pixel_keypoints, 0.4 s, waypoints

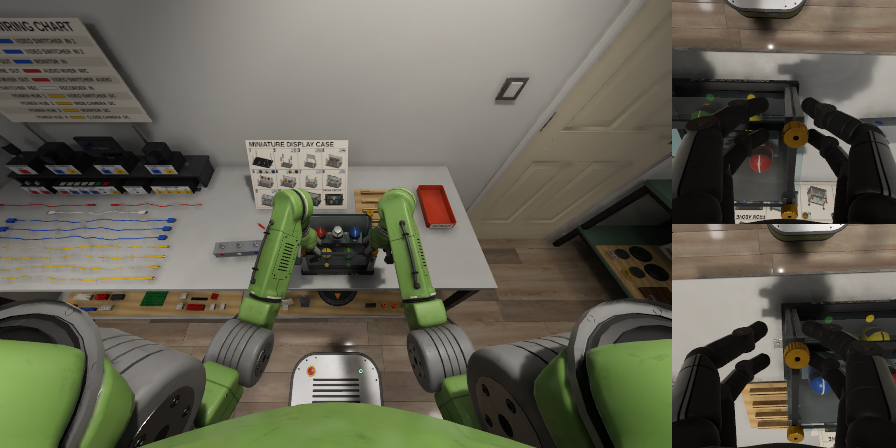R 140 97 728, -1 56 83, -100 -1 0, 32, tips 19 -23 147, 18 25 147, -18 31 148, -18 -23 147. L -101 100 727, 0 56 83, -100 0 0, 30, tips 18 24 147, 18 -23 146, -18 -23 147, -18 31 148. Base. Head 0 55. Camera 823, 0 -57 -82

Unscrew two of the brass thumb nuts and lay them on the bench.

R538514501539543500526543500t500500500i500498500m500491498r500500500 L453515501453543500466543500t500498500i500500500m500500499r500492498 B499499499 E499500
